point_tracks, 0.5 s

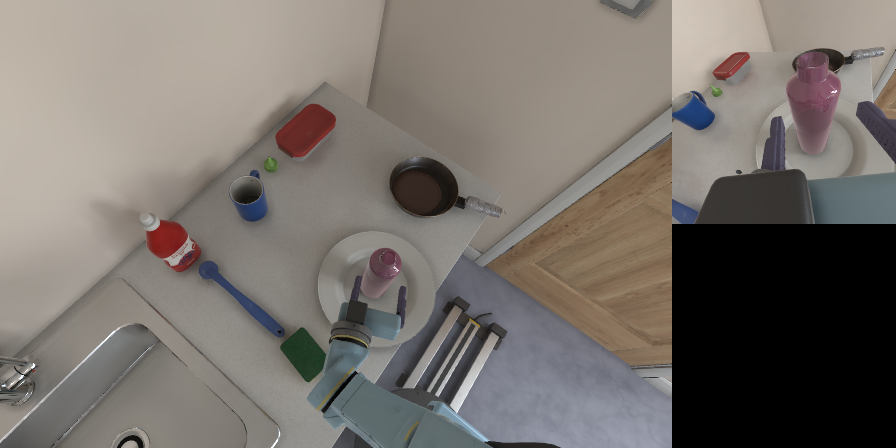R 47 112 655, 21 -74 64, 97 22 -6, 72. Camera 804, 5 -42 -91
0: (348.0, 344.6, 0.578)
1: (336.2, 277.1, 0.658)
2: (384.3, 288.7, 0.652)

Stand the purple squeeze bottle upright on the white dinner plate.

0: (345.4, 366.5, 0.524)
1: (333.1, 290.0, 0.603)
2: (385.5, 302.8, 0.597)
